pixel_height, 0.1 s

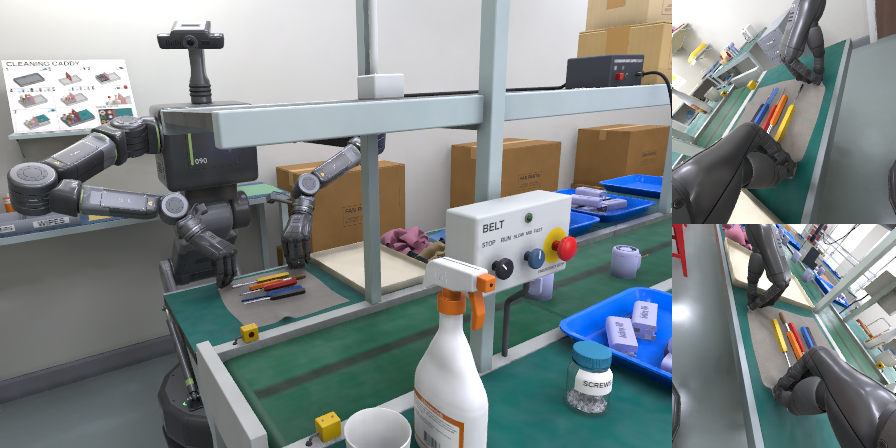R -303 446 1103, 4 100 -1, 97 -4 -23, 0, tips 14 41 125, 21 49 125, 4 46 125, -13 47 122, -28 49 109. L -139 445 1200, -1 100 -3, 24 3 97, 0, tips 14 -42 125, 22 -49 125, 5 -46 125, -13 -47 122, -27 -49 109. Base. Camera 461, -1 27 96, 100 5 0

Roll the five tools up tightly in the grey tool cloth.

R225280014t503519493i499491496m500496497r500500500l500500500 L292264014500500500500t503480493i498511495m500503498r500500500l500500500 B500500500
